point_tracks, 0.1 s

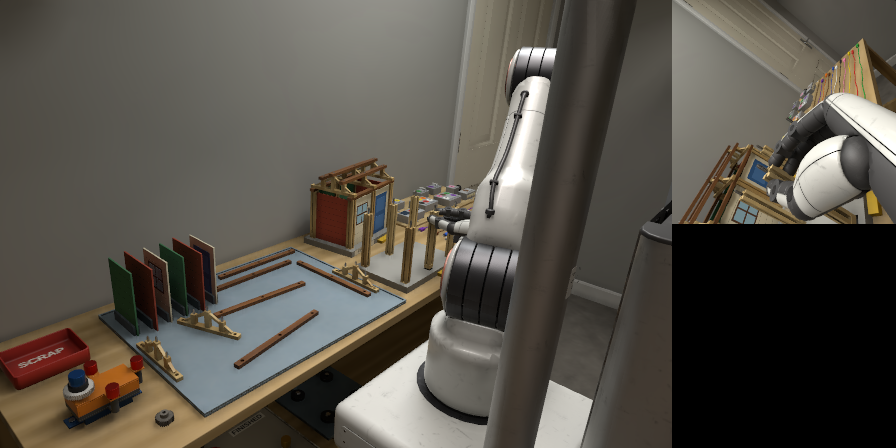R 265 -14 1308, -75 -27 61, 66 -22 72, 12, tips 21 48 176, 33 81 178, 8 82 177, -14 61 79, -32 60 72. Base. Camera 616, 4 -93 -36
0: (480.8, 230.2, 1.236)
1: (434.6, 218.7, 1.297)
2: (441.1, 216.1, 1.320)
3: (0.021, 0.048, 0.176)
4: (0.033, 0.081, 0.178)
5: (0.008, 0.082, 0.177)
6: (-0.014, 0.061, 0.079)
7: (-0.032, 0.060, 0.072)
base: (0.000, 0.000, 0.000)

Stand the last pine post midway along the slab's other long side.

0: (480.5, 230.6, 1.236)
1: (435.6, 218.5, 1.301)
2: (439.6, 216.8, 1.316)
3: (0.025, 0.074, 0.167)
4: (0.031, 0.068, 0.172)
5: (0.008, 0.071, 0.172)
6: (-0.015, 0.061, 0.080)
7: (-0.031, 0.060, 0.072)
